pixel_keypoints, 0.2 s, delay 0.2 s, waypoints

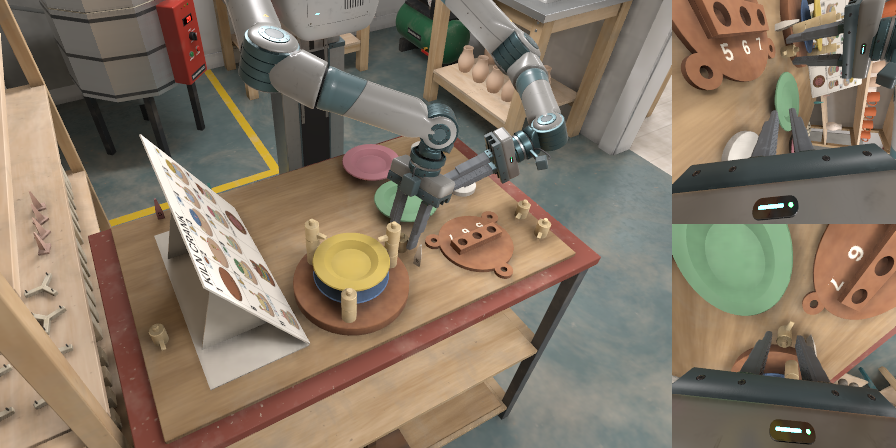R 144 27 1067, -18 81 55, 69 51 -52, 44. L 262 -95 1166, -88 45 13, -40 -58 -71, 21. Base. Camera 1640, -1 -71 -70

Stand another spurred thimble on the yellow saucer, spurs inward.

R579448502561514492569523511 L656403500607431500611447500 B500500500
